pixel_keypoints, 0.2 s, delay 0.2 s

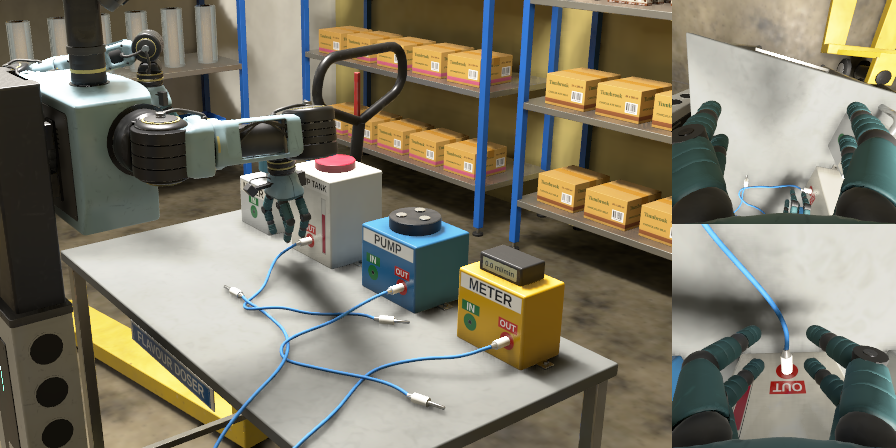R -105 13 1951, 6 92 38, -57 -28 77, 41, tips 19 -28 131, 19 28 131, -19 28 131, -19 -28 131. L -419 -190 2097, 1 94 34, 64 -27 72, 112, tips 19 66 131, 19 -66 131, -19 -66 131, -19 66 131. Base. Camera 1568, -1 -94 -34

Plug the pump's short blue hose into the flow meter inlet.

R447430446455520445447507447t500500500i500500500m500500500r500500500 L316300500341368500297385500 B500500500
